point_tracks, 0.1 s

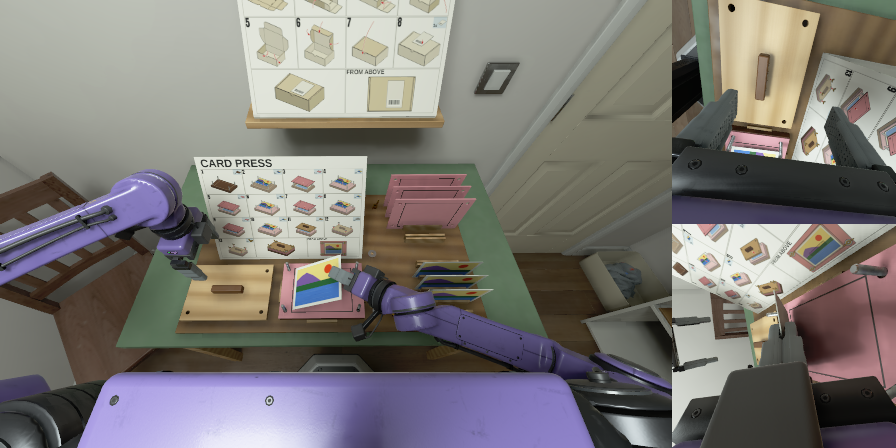R 1 121 616, -69 -19 70, 57 46 68, 4. L -299 70 582, 0 54 84, 0 -84 54, 94. Base. Head 0 57. Camera 704, 0 -54 -84
0: (375.1, 291.5, 0.532)
1: (332.6, 271.1, 0.608)
2: (338.3, 274.4, 0.624)
10: (177.0, 225.8, 0.481)
11: (211.0, 232.3, 0.613)
12: (196.9, 277.6, 0.551)
base: (0.000, 0.000, 0.000)
head: (0.001, 1.000)

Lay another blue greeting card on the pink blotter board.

0: (374.9, 291.9, 0.535)
1: (333.1, 271.9, 0.612)
2: (337.7, 274.6, 0.625)
10: (177.0, 225.8, 0.480)
11: (211.0, 232.3, 0.612)
12: (197.0, 277.6, 0.551)
